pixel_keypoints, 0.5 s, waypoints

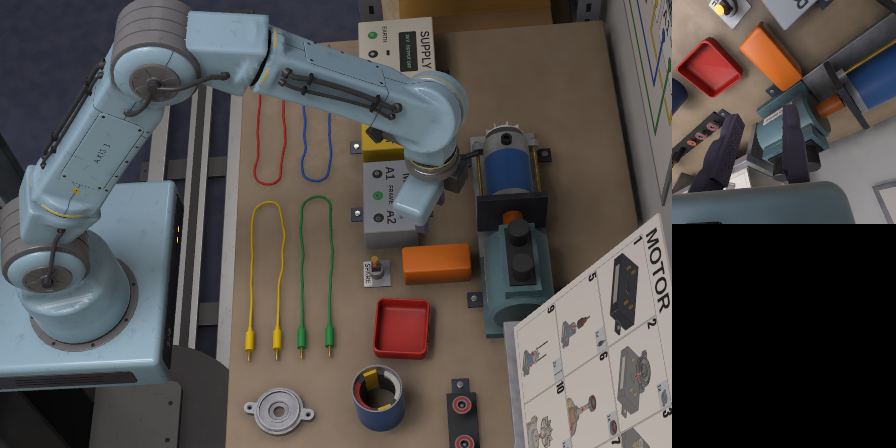R 134 -33 1504, 12 53 84, 46 -78 42, 38. Camera 1434, -11 -52 -84

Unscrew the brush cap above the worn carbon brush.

R620393466600476478644468459
